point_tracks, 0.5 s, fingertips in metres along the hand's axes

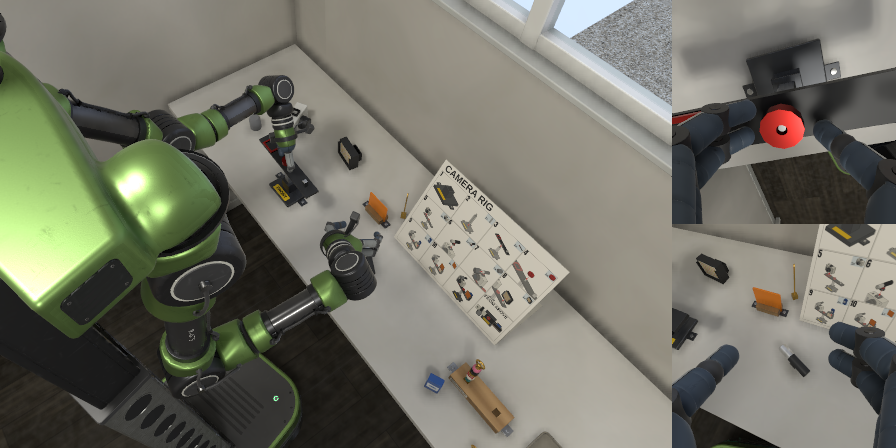R 54 21 1207, 36 -23 90, 88 40 -25, 69, tips 0 -44 146, 12 42 147, -12 42 147. L -144 -192 1498, -2 47 88, 28 85 -44, 44, tips 0 32 145, 12 -29 146, -12 -30 146. Base. Camera 2124, 0 -53 -85
0: (339.8, 245.2, 1.098)
1: (340.9, 224.1, 1.218)
2: (374.2, 239.3, 1.195)
3 thumb: (0.000, -0.044, 0.146)
4 index: (0.012, 0.042, 0.147)
5 middle: (-0.012, 0.042, 0.147)
10: (283.8, 133.5, 1.392)
11: (289.0, 167.3, 1.484)
12: (284.0, 150.1, 1.512)
13 thumb: (0.000, 0.032, 0.145)
14 index: (0.012, -0.029, 0.146)
15 middle: (-0.012, -0.030, 0.146)
base: (0.000, 0.000, 0.000)

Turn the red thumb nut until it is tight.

0: (339.8, 245.3, 1.098)
1: (340.9, 224.1, 1.218)
2: (374.2, 239.3, 1.195)
3 thumb: (0.000, -0.044, 0.145)
4 index: (0.012, 0.043, 0.147)
5 middle: (-0.012, 0.043, 0.147)
10: (286.5, 131.4, 1.396)
11: (297.5, 159.9, 1.499)
12: (276.1, 157.3, 1.498)
13 thumb: (0.000, 0.030, 0.145)
14 index: (0.012, -0.030, 0.146)
